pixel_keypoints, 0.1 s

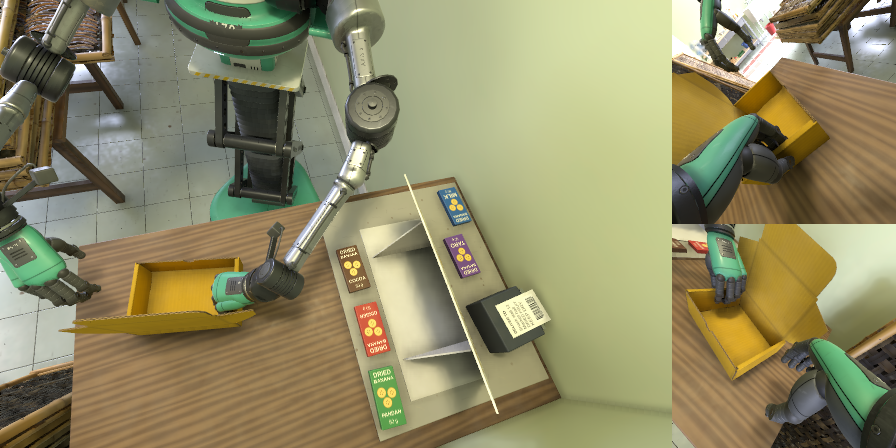R -491 94 599, -2 36 93, 54 79 -30, 67, tips 15 6 124, 21 88 125, 4 87 125, -12 88 121, -27 88 109. L -221 152 698, -12 40 91, 99 6 11, 3, tips 18 -40 123, 22 -59 125, 4 -58 125, -12 -56 121, -27 -55 109. Base. Camera 1606, 12 -41 -91

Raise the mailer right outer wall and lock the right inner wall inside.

R187553487244546494248611482t500500500i500500500m500500500r500499500l500502500 L392580503410598503396598502t500501500i501499500m500499500r500499500l500499500 B500500500
